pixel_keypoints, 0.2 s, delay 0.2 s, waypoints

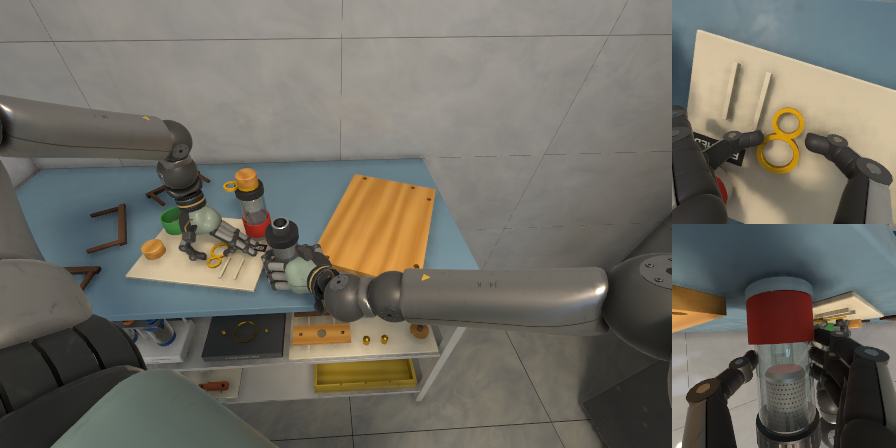R -112 74 667, -56 -19 80, -79 42 -45, 54, tips 0 -37 144, 23 39 146, 0 35 147, -23 33 146. L -302 84 744, 14 84 52, -99 16 1, 42, tips 0 31 129, 23 -102 130, 0 -29 131, -23 -97 134. Base. Camera 1384, 0 -73 -68

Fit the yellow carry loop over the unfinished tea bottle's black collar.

R476573500461539495438557505t500532491i500485498m500479495r500480495 L363488504370552503391546503t500499500i500500500m500499500r500498498 B500500500
